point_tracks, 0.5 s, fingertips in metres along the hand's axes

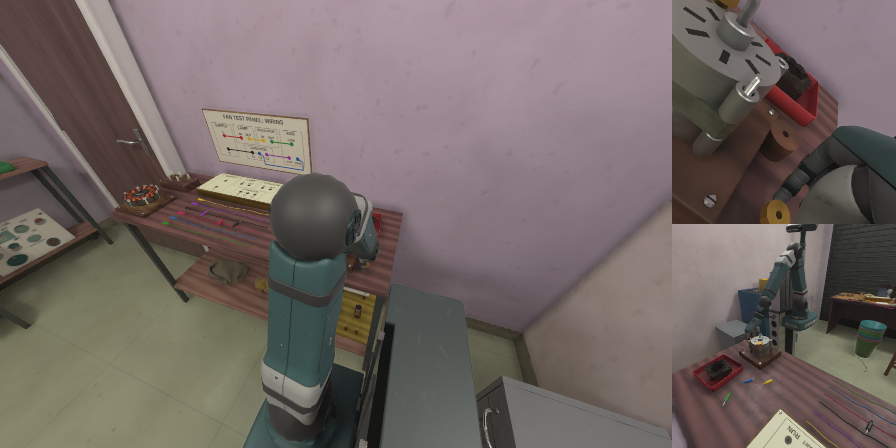R 107 145 806, 0 77 63, 40 -58 71, 10, tips 15 29 124, 16 65 125, 7 44 71. Base. Head -72 39. Camera 650, 0 -78 -63
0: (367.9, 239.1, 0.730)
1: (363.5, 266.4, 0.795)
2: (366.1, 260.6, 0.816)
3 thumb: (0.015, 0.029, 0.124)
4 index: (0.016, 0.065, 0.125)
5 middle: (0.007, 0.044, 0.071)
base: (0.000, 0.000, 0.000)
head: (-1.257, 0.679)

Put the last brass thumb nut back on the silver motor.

0: (365.3, 212.1, 0.671)
1: (361.5, 243.1, 0.739)
2: (363.1, 239.2, 0.753)
3 thumb: (0.016, 0.038, 0.122)
4 index: (0.017, 0.055, 0.122)
5 middle: (0.007, 0.044, 0.065)
base: (0.000, 0.000, 0.001)
